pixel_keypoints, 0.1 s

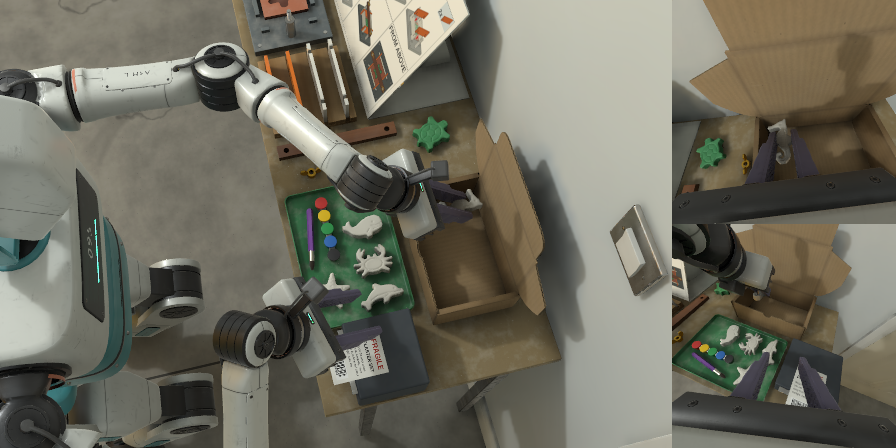R 38 136 1148, 58 -2 81, 47 82 -32, 53. L 203 -28 1254, 63 11 77, 26 90 -35, 25. Base. Camera 2033, -1 -36 -93

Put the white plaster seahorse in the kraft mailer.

R476648500 L580469524623500523615467521 B500500500
